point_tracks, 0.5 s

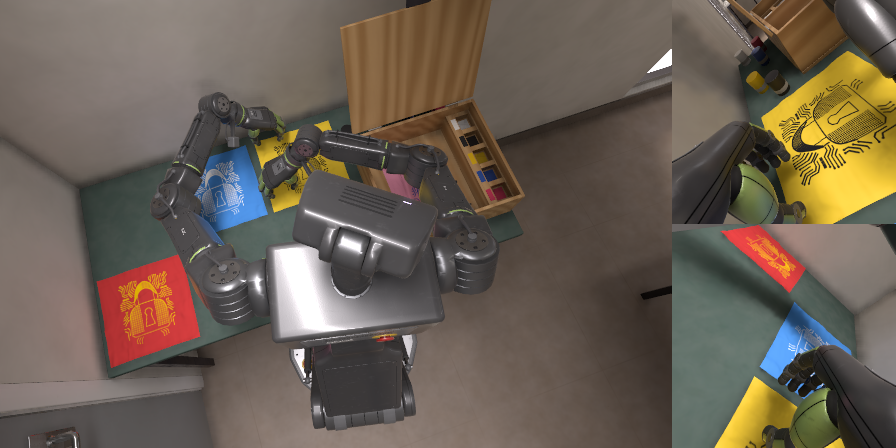R -155 -98 1227, 3 31 95, -94 33 -7, 49, tips 15 15 124, 21 79 125, 4 79 125, -12 79 122, -28 82 109. L -204 -256 1285, 3 33 94, -95 30 -8, 48, tips 15 -15 125, 21 -78 126, 4 -78 125, -13 -79 121, -28 -81 109. Base. Camera 1194, -3 -32 -95
0: (274.4, 171.6, 1.113)
1: (292.8, 185.5, 1.229)
2: (270.2, 193.1, 1.224)
3: (0.015, 0.015, 0.124)
4: (0.021, 0.079, 0.125)
5: (0.004, 0.079, 0.125)
6: (-0.012, 0.079, 0.122)
7: (-0.028, 0.082, 0.109)
10: (259.9, 115.9, 1.171)
11: (256.7, 141.7, 1.282)
12: (278.4, 135.3, 1.287)
13: (0.015, -0.015, 0.125)
14: (0.021, -0.078, 0.126)
15: (0.004, -0.078, 0.125)
16: (-0.013, -0.079, 0.121)
17: (-0.028, -0.081, 0.109)
base: (0.000, 0.000, 0.000)

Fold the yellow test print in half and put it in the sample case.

0: (272.6, 173.6, 1.130)
1: (290.8, 187.0, 1.247)
2: (268.4, 194.5, 1.242)
5: (0.004, 0.078, 0.125)
7: (-0.028, 0.081, 0.109)
10: (257.8, 119.1, 1.191)
11: (254.8, 144.3, 1.301)
12: (276.2, 138.0, 1.306)
16: (-0.013, -0.080, 0.121)
17: (-0.028, -0.082, 0.109)
